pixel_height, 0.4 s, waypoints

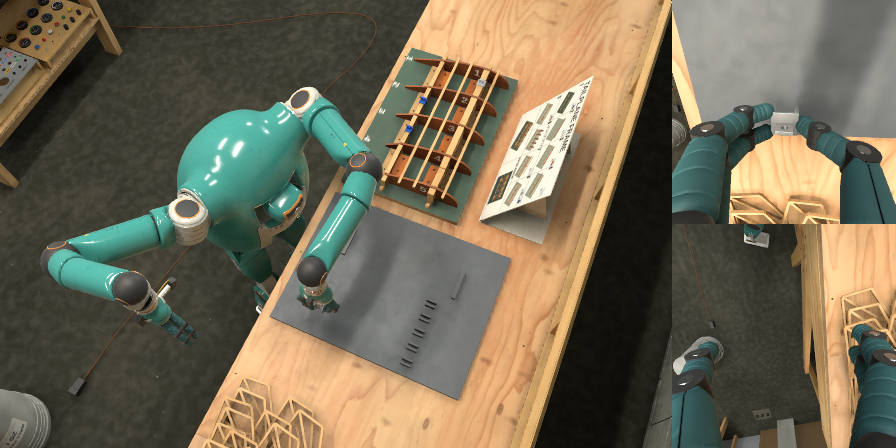R -493 1445 476, 5 100 -1, 84 -5 -54, 126, tips 0 -75 146, 12 74 147, -12 74 147. L -137 1594 568, 0 100 0, 90 0 -44, 20, tips 0 19 144, 12 -18 146, -12 -17 146. Base. Camera 1681, -5 89 45, 100 6 0

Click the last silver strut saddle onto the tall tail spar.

R168323236 L356257122501500501485t500477490i500521492m500519493 B500500500
